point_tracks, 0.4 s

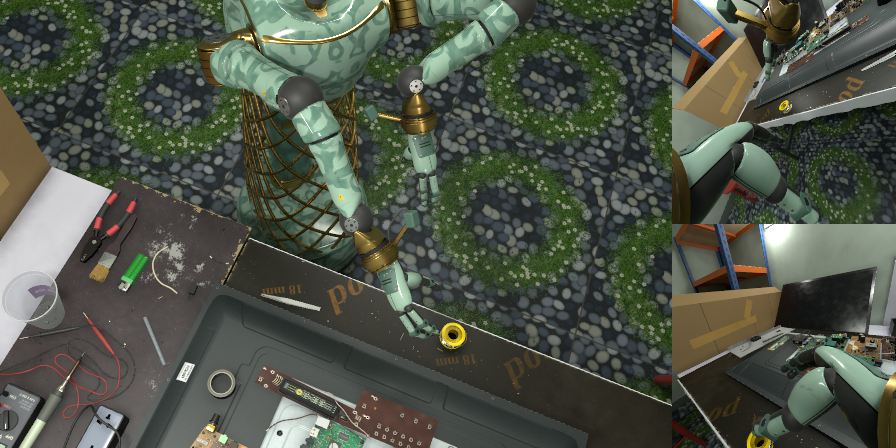R 164 142 1153, 77 38 52, -12 88 -47, 66, tips 13 0 104, 18 78 106, 3 78 105. L 151 -83 1299, -5 43 90, -39 -84 38, 81, tips 13 10 103, 18 -89 104, 3 -89 105. Camera 1244, 5 -44 -90
0: (380.1, 283.0, 1.091)
1: (433.9, 283.9, 1.173)
2: (430.9, 331.5, 1.133)
3: (0.013, 0.000, 0.104)
4: (0.018, 0.078, 0.106)
5: (0.003, 0.078, 0.105)
10: (425.0, 145.1, 1.191)
11: (403.2, 157.8, 1.319)
12: (426.3, 201.0, 1.280)
13: (0.013, 0.010, 0.103)
14: (0.018, -0.089, 0.104)
15: (0.003, -0.089, 0.105)

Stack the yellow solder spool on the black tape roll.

0: (391.1, 281.2, 1.090)
1: (444.3, 282.2, 1.172)
2: (441.7, 329.8, 1.132)
3: (0.013, 0.000, 0.105)
4: (0.018, 0.079, 0.106)
10: (425.0, 145.0, 1.191)
11: (403.3, 157.8, 1.319)
12: (426.3, 201.0, 1.280)
